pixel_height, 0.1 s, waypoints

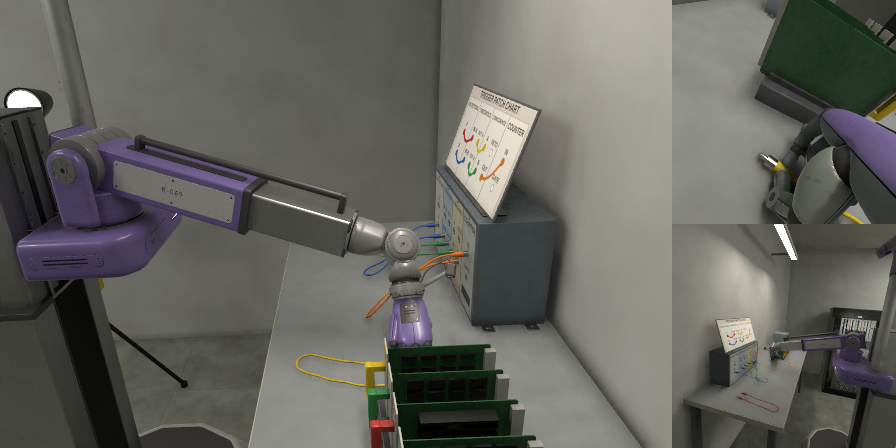R 139 591 731, 17 99 -2, -14 0 -99, 0, tips 19 38 104, 19 55 103, 7 32 71, -8 28 65, -17 31 57. Base. Camera 589, -2 37 93, 100 5 0

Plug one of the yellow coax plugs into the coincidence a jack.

R426356025500500500501t503524481i505479483m500500499r500501498l500500501 B500499500
